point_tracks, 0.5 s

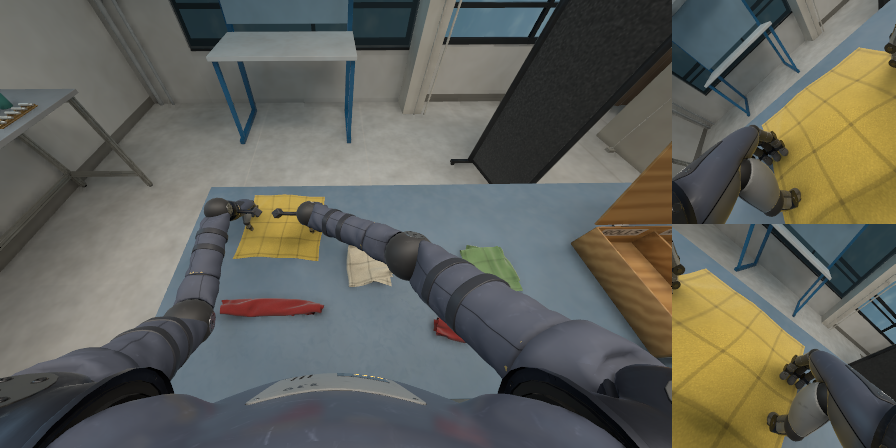R -86 -2 858, 0 58 82, 4 -82 58, 49, tips 15 15 124, 21 79 125, 4 79 125, -13 80 122, -28 81 109. L -318 -11 863, 0 58 82, -4 82 -58, 48, tips 15 -15 124, 21 -79 125, 4 -79 125, -13 -79 122, -27 -81 109. Base. Head 0 54. Camera 715, 0 -58 -81
0: (309.5, 202.0, 0.760)
1: (311.6, 230.0, 0.838)
2: (313.3, 215.3, 0.878)
3: (0.015, 0.015, 0.124)
4: (0.021, 0.079, 0.125)
5: (0.004, 0.079, 0.125)
6: (-0.013, 0.080, 0.122)
7: (-0.028, 0.081, 0.109)
10: (241.7, 199.4, 0.765)
11: (250.1, 227.4, 0.843)
12: (254.6, 213.1, 0.883)
13: (0.015, -0.015, 0.124)
14: (0.021, -0.079, 0.125)
15: (0.004, -0.079, 0.125)
16: (-0.013, -0.079, 0.122)
17: (-0.027, -0.081, 0.109)
base: (0.000, 0.000, 0.000)
head: (0.000, 0.948)

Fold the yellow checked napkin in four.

0: (309.5, 203.4, 0.766)
1: (311.6, 230.9, 0.844)
2: (313.3, 216.4, 0.883)
3: (0.015, 0.016, 0.124)
4: (0.021, 0.078, 0.125)
5: (0.004, 0.078, 0.125)
6: (-0.013, 0.079, 0.122)
7: (-0.027, 0.081, 0.109)
10: (242.5, 201.0, 0.771)
11: (250.7, 228.5, 0.850)
12: (255.2, 214.1, 0.889)
13: (0.015, -0.016, 0.124)
16: (-0.013, -0.078, 0.122)
17: (-0.027, -0.080, 0.109)
head: (-0.002, 0.948)
